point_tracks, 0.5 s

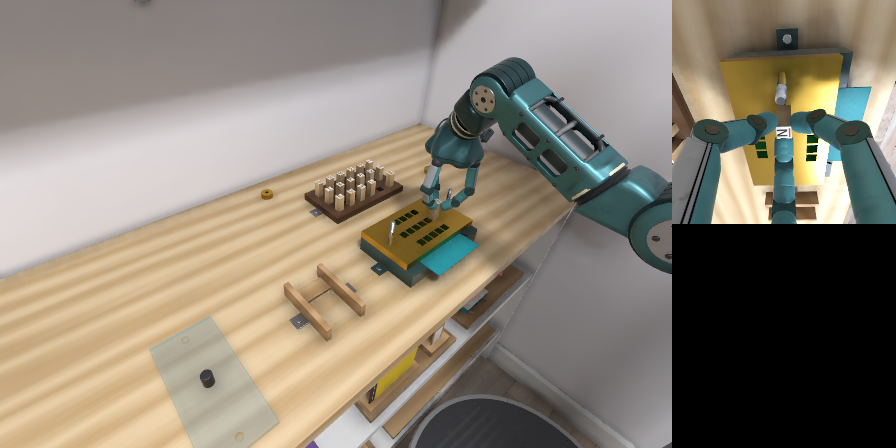R 197 -45 662, -9 79 60, 13 61 -78, 12, tips 0 -16 152, 13 7 152, -11 7 151. Base. Camera 1261, 2 -78 -63
0: (455.3, 142.1, 0.590)
1: (433.7, 195.4, 0.675)
2: (439.7, 204.7, 0.650)
3: (0.000, -0.016, 0.152)
4: (0.013, 0.007, 0.152)
5: (-0.011, 0.007, 0.151)
base: (0.000, 0.000, 0.000)

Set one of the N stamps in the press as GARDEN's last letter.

0: (454.8, 144.4, 0.593)
1: (433.1, 196.9, 0.678)
2: (439.5, 206.9, 0.651)
3: (0.000, -0.017, 0.152)
4: (0.014, 0.009, 0.152)
5: (-0.013, 0.008, 0.152)
